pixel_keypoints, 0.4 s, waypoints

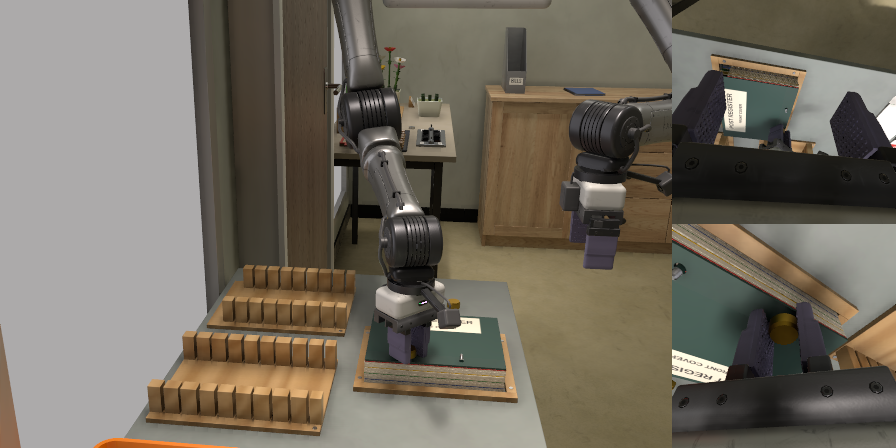R 109 189 1087, 0 95 32, -80 19 -57, 24. L 368 33 1039, 0 94 33, -12 32 -94, 94. Camera 593, 0 -95 -32

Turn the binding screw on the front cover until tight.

R574575500585676504556692496 L762413500
